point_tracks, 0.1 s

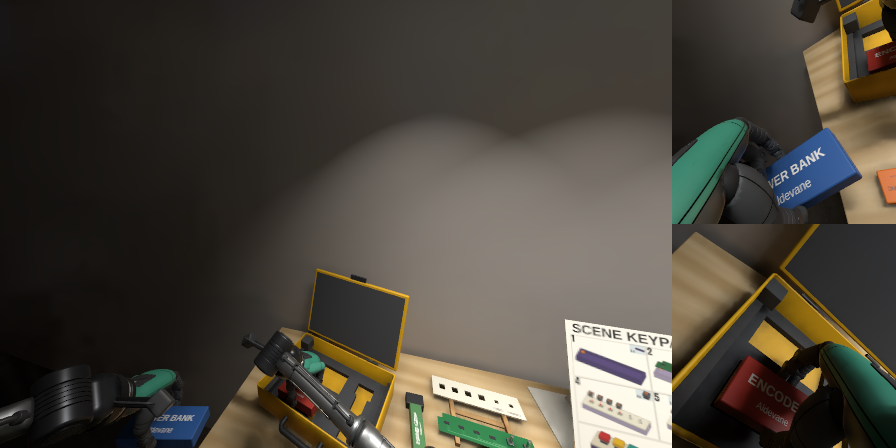R -86 430 581, -1 98 19, 50 -16 85, 53, tips 16 13 124, 23 81 126, 7 81 126, -10 43 56, -22 41 51. L -330 379 431, -3 96 28, 2 28 -96, 35, tips 15 -12 124, 15 -80 125, 6 -45 63, -10 -43 56, -22 -42 51. Base. Camera 1423, 1 -96 -28
0: (301.2, 348.4, 0.558)
1: (292.5, 400.6, 0.550)
2: (310.2, 378.2, 0.613)
3: (0.016, 0.013, 0.124)
4: (0.023, 0.081, 0.126)
5: (0.007, 0.081, 0.126)
6: (-0.010, 0.043, 0.056)
7: (-0.022, 0.041, 0.051)
10: (151.3, 371.4, 0.398)
11: (153.0, 436.8, 0.405)
12: (173.5, 404.4, 0.458)
13: (0.015, -0.012, 0.124)
14: (0.015, -0.080, 0.125)
15: (0.006, -0.045, 0.063)
16: (-0.010, -0.043, 0.056)
17: (-0.022, -0.042, 0.051)
base: (0.000, 0.000, 0.000)

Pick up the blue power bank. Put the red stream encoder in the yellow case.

0: (301.2, 348.4, 0.559)
1: (294.5, 397.8, 0.557)
2: (308.6, 380.0, 0.607)
3: (0.016, 0.026, 0.122)
4: (0.023, 0.074, 0.125)
5: (0.007, 0.073, 0.123)
6: (-0.011, 0.042, 0.056)
7: (-0.021, 0.041, 0.051)
10: (151.1, 371.1, 0.397)
11: (155.9, 431.6, 0.411)
12: (170.8, 408.1, 0.450)
13: (0.016, -0.027, 0.123)
14: (0.016, -0.067, 0.124)
15: (0.006, -0.045, 0.062)
16: (-0.010, -0.043, 0.055)
